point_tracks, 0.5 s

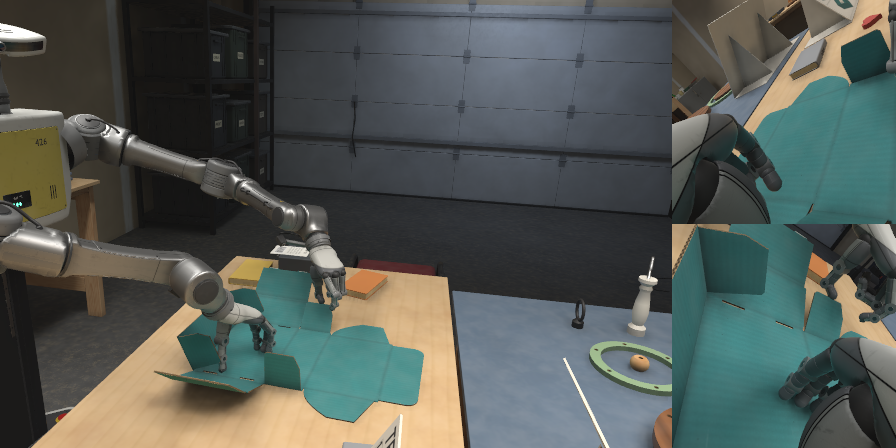R -203 280 1071, -3 96 30, 66 -20 72, 88, tips 10 -2 134, 24 101 136, 6 104 135, -12 105 131. L -22 202 1220, 6 99 11, -45 -7 89, 31, tips 14 -17 122, 16 -81 124, 7 -47 80, -11 -44 71. Base. Camera 601, 4 -96 -29
0: (238.7, 302.6, 1.036)
1: (219.5, 363.7, 1.032)
2: (259.7, 343.9, 1.110)
3: (0.010, -0.002, 0.134)
4: (0.024, 0.101, 0.136)
5: (0.006, 0.104, 0.135)
6: (-0.012, 0.105, 0.131)
10: (323.0, 257.3, 1.207)
11: (321.5, 303.4, 1.243)
12: (330.5, 308.1, 1.197)
13: (0.014, -0.017, 0.122)
14: (0.016, -0.081, 0.124)
15: (0.007, -0.047, 0.080)
16: (-0.011, -0.044, 0.071)
base: (0.000, 0.000, 0.000)

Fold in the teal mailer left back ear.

0: (238.4, 308.0, 1.038)
1: (219.0, 368.7, 1.035)
2: (258.4, 349.4, 1.112)
3: (0.010, 0.000, 0.134)
4: (0.025, 0.102, 0.136)
5: (0.006, 0.103, 0.135)
10: (316.5, 265.3, 1.130)
11: (314.3, 313.4, 1.168)
12: (322.1, 318.9, 1.130)
13: (0.016, -0.026, 0.122)
14: (0.017, -0.082, 0.124)
